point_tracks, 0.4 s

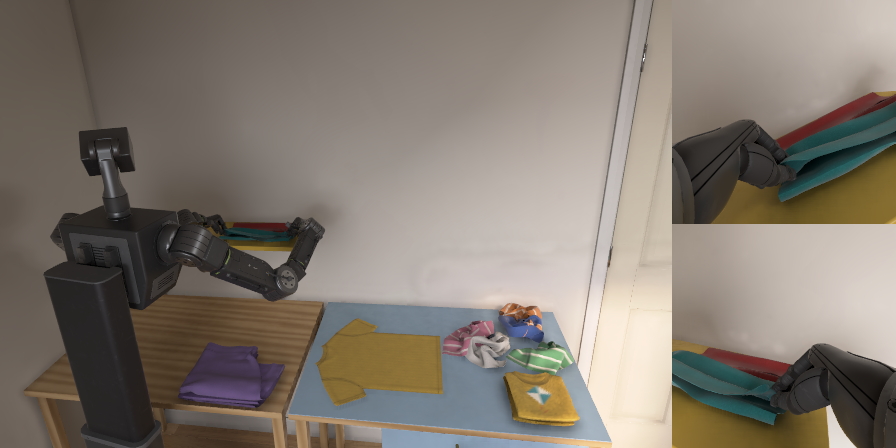R -181 34 1902, -57 51 64, 13 -72 68, 0, tips 12 31 105, 18 41 105, 4 41 107, -11 39 103, -23 40 92. L -444 31 1948, 47 65 60, -13 72 -68, 0, tips 11 -34 105, 16 -44 106, 3 -43 106, -10 -38 102, -23 -40 92. Base. Camera 1906, -5 -93 -36
0: (305.0, 216.0, 1.824)
1: (288.1, 233.7, 1.895)
2: (289.1, 229.9, 1.909)
3: (0.012, 0.031, 0.105)
4: (0.018, 0.041, 0.105)
5: (0.004, 0.041, 0.107)
6: (-0.011, 0.039, 0.103)
7: (-0.023, 0.040, 0.092)
10: (205.3, 210.9, 1.876)
11: (223.4, 232.7, 1.941)
12: (224.8, 229.0, 1.955)
13: (0.011, -0.034, 0.105)
14: (0.016, -0.044, 0.106)
15: (0.003, -0.043, 0.106)
16: (-0.010, -0.038, 0.102)
17: (-0.023, -0.040, 0.092)
base: (0.000, 0.000, 0.000)

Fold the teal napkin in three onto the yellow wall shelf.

0: (305.2, 216.0, 1.823)
1: (287.7, 236.0, 1.886)
2: (289.9, 227.8, 1.916)
3: (0.013, 0.019, 0.104)
4: (0.018, 0.060, 0.107)
5: (0.003, 0.059, 0.106)
6: (-0.012, 0.059, 0.103)
7: (-0.024, 0.062, 0.092)
10: (204.9, 211.0, 1.875)
11: (222.2, 235.1, 1.931)
12: (225.4, 227.0, 1.962)
13: (0.013, -0.019, 0.104)
14: (0.018, -0.059, 0.106)
15: (0.003, -0.062, 0.106)
16: (-0.011, -0.060, 0.103)
17: (-0.025, -0.060, 0.092)
